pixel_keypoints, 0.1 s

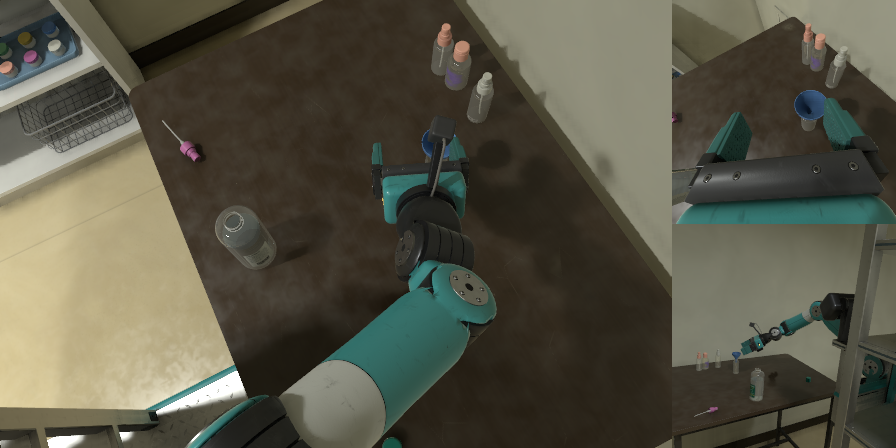R 106 -89 709, 1 -67 74, 99 -7 -8, 90. Camera 807, -10 -33 -94

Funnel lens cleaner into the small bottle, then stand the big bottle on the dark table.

R564525490504441485589417492
